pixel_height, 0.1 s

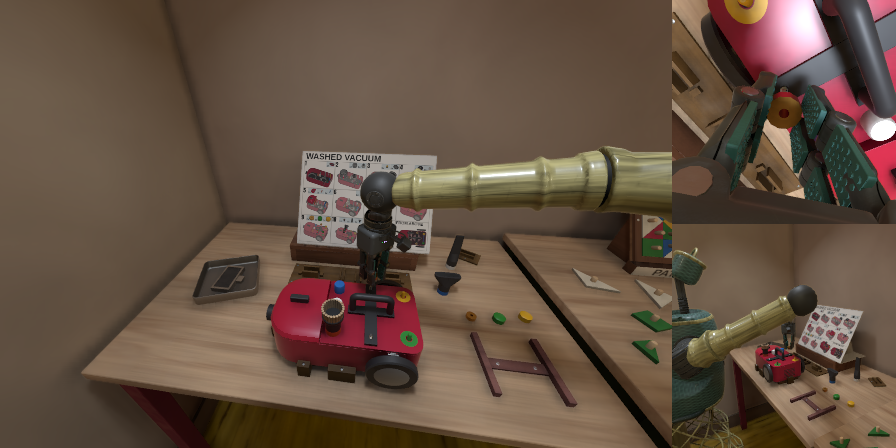R 96 437 469, 0 100 1, -81 1 -59, 25. Base. Camera 625, 0 52 85, 100 0 0

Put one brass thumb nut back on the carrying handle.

R371277170500500500490 B500500500
